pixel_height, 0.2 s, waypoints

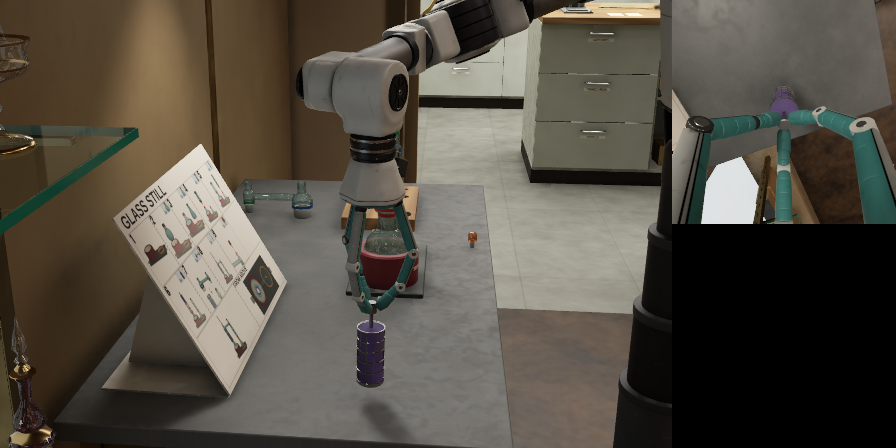R 44 495 1109, 0 100 0, 52 1 -85, 10, tips 0 -10 199, 10 6 199, -10 6 199. Base. Camera 648, 0 33 95, 100 1 0

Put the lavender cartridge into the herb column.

R375252205500501500490t500505499i492495497m508496497 B500500500
